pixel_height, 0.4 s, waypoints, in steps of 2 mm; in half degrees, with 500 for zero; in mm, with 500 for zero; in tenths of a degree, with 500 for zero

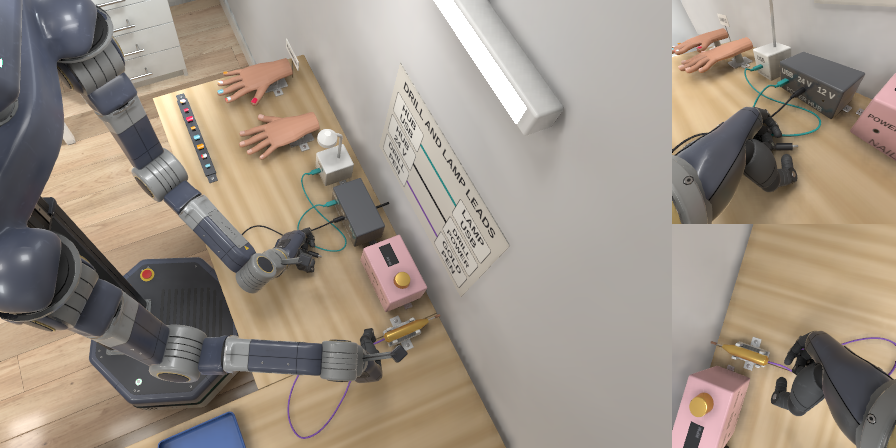R 160 1174 250, 21 65 73, 30 67 -68, 12, tips 18 28 106, 17 66 108, 7 43 74, -10 40 66, -21 39 59. L 26 1269 489, 54 84 -3, -2 -2 -100, 16, tips 17 -27 106, 17 -72 107, 7 -44 72, -10 -40 66, -21 -39 56. Base. Camera 2069, 6 91 41, 100 -6 0

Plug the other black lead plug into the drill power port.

R373342447500500500501t500500500i500500500m500500499r500500500l500501499 L307250414500500500497t500500500i501505501m500500502r500499501l501501503 B500500500
